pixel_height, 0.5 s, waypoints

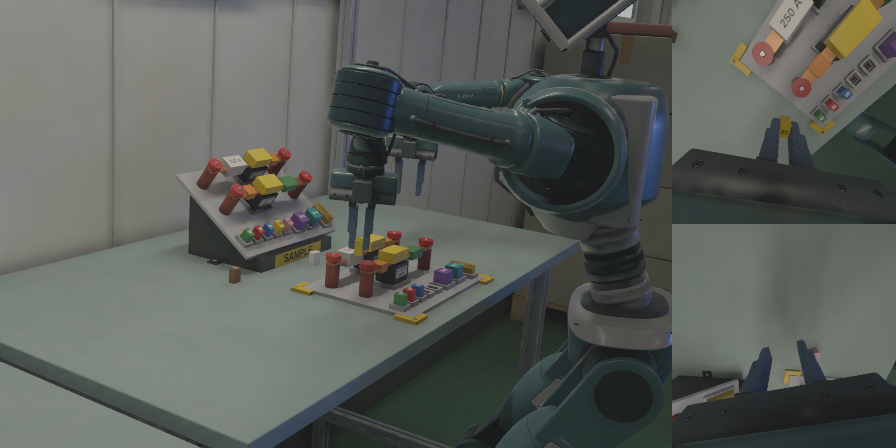R 187 353 1815, 0 100 0, 97 0 -26, 36. L 64 359 1352, -1 100 1, 99 1 -11, 13. Base. Camera 480, 2 24 97, 100 -7 0

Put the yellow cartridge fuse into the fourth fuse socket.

R407188127 L396237126499579500487 B500500500
